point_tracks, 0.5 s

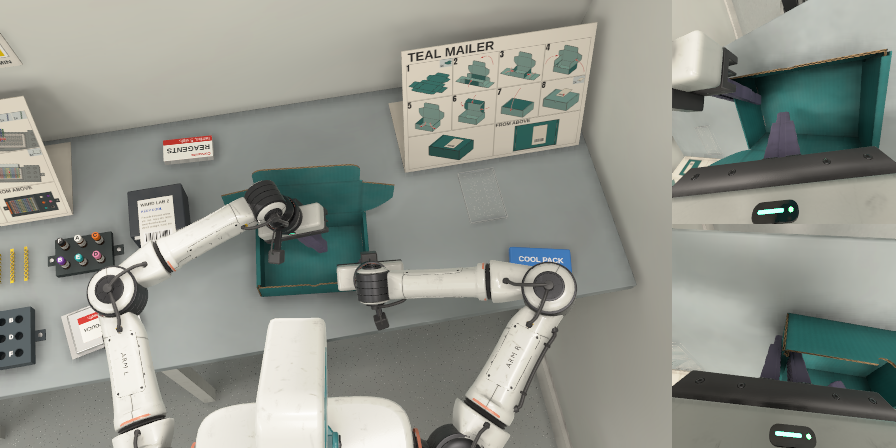R 68 88 1477, 0 -9 100, -100 8 1, 10. L -32 46 1437, 36 33 87, -93 19 32, 0. Base. Camera 1427, 0 -38 -93
0: (368.7, 272.2, 1.357)
1: (372.9, 263.0, 1.477)
2: (359.1, 264.1, 1.477)
10: (296.6, 226.1, 1.332)
11: (315.6, 245.5, 1.440)
12: (324.4, 243.8, 1.434)
base: (0.000, 0.000, 0.000)

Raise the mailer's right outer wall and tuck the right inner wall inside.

0: (368.3, 272.1, 1.359)
1: (372.9, 262.8, 1.478)
2: (359.8, 264.0, 1.478)
10: (354.4, 211.0, 1.320)
11: (358.5, 232.8, 1.432)
12: (367.8, 231.6, 1.429)
